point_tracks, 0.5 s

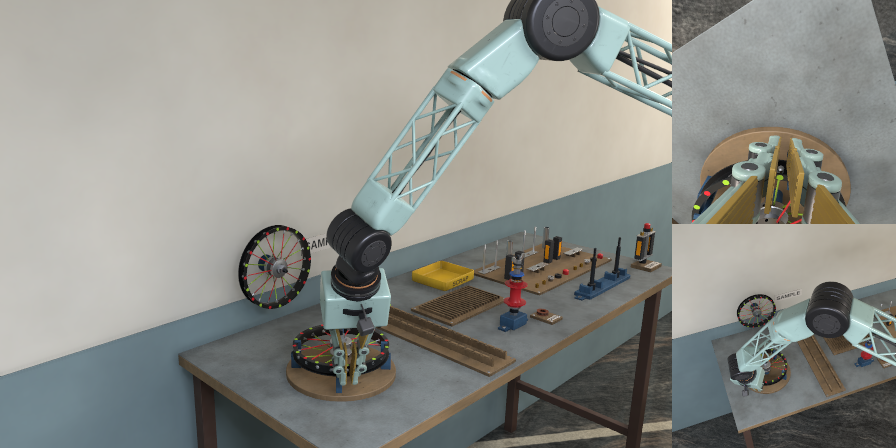R 25 297 1350, -4 80 60, -99 4 -12, 10. Base. Camera 733, 0 -96 -28
0: (350.8, 328.7, 1.278)
1: (354.9, 370.1, 1.352)
2: (340.1, 371.1, 1.348)
base: (0.000, 0.000, 0.000)

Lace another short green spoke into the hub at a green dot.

0: (350.8, 328.5, 1.277)
1: (352.5, 370.1, 1.351)
2: (342.6, 370.7, 1.349)
